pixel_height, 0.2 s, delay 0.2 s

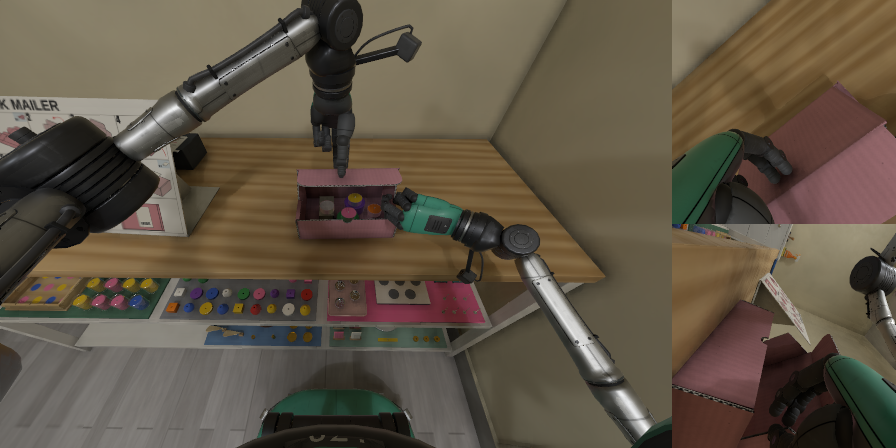R 128 337 365, -33 22 92, -94 -18 -30, 5, tips 16 39 121, 23 60 125, 6 59 124, -10 43 56, -22 41 51. L 10 256 378, 1 91 -41, 0 -41 -91, 55, tips 15 -11 124, 24 -82 125, 6 -82 125, -10 -40 66, -21 -39 59. Base. Head 0 41. Camera 441, 0 75 66, 100 0 0

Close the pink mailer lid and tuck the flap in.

R419200109470505494516t499488502i500507500m500508501r500498505l501498504 L340167182505500500501t500500500i500500500m500498500r500500500l499500500 B500500500 E499500
